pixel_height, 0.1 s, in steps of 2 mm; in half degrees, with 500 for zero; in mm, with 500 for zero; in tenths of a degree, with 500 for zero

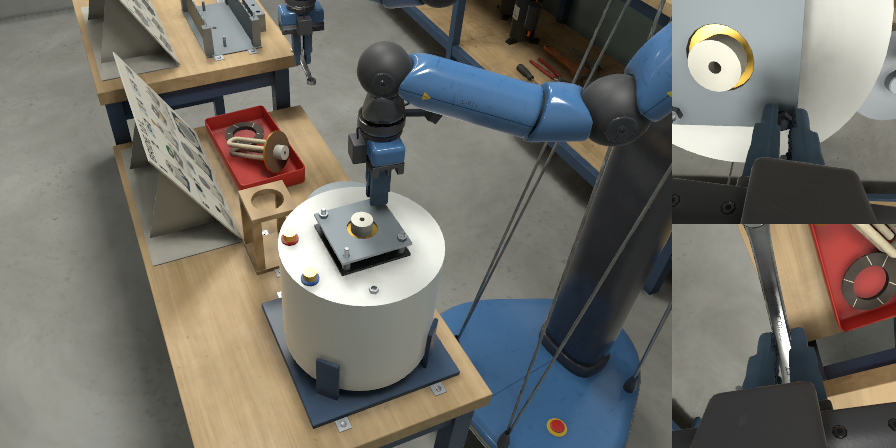R -71 761 1352, 0 100 0, -97 0 -25, 13. L 72 681 782, 1 100 0, -23 0 97, 12. Base. Camera 1691, 1 69 72, 100 -1 0

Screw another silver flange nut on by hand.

R301056465500500500487 L375193504500558501488
